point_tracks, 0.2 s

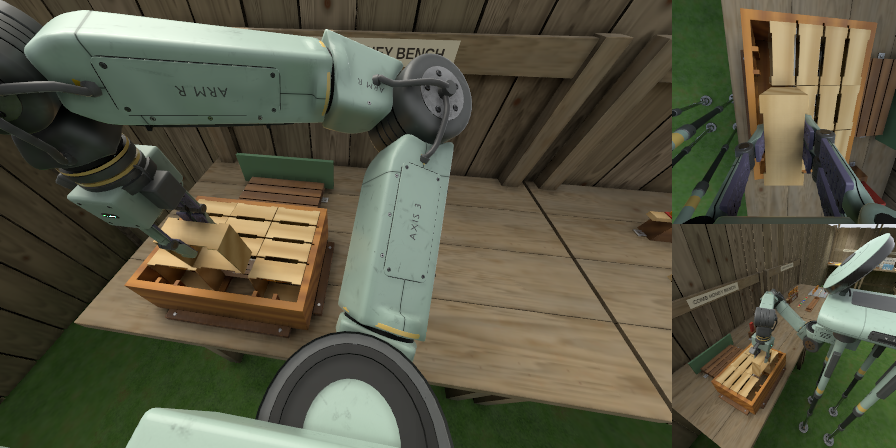R -233 19 365, 3 53 85, 14 -84 52, 39. Base. Head 8 49. Camera 519, 0 -66 -75
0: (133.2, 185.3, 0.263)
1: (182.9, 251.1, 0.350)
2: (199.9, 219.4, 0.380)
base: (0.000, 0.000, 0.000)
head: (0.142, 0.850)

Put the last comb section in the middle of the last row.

0: (142.8, 195.6, 0.276)
1: (188.9, 255.6, 0.364)
2: (203.9, 226.5, 0.392)
